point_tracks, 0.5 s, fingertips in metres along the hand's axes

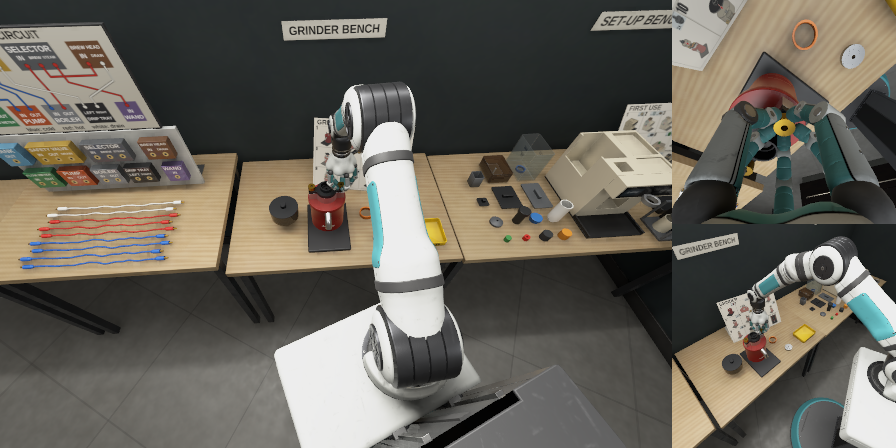R 17 -145 1063, 0 58 82, -24 79 -56, 20, tips 0 -19 146, 18 -6 146, 11 15 145, -10 13 146, -17 -5 145. Base. Camera 1007, 0 -58 -82
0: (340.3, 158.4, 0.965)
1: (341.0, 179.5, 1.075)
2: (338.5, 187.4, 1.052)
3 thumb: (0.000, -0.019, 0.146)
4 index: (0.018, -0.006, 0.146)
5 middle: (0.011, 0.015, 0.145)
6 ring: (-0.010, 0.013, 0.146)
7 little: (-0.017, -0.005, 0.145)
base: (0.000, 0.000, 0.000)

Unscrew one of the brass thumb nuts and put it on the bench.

0: (340.5, 156.1, 0.958)
1: (343.6, 177.9, 1.066)
2: (336.3, 185.3, 1.045)
3 thumb: (0.000, -0.022, 0.146)
4 index: (0.020, -0.007, 0.146)
5 middle: (0.013, 0.018, 0.146)
6 ring: (-0.012, 0.016, 0.146)
7 little: (-0.020, -0.006, 0.145)
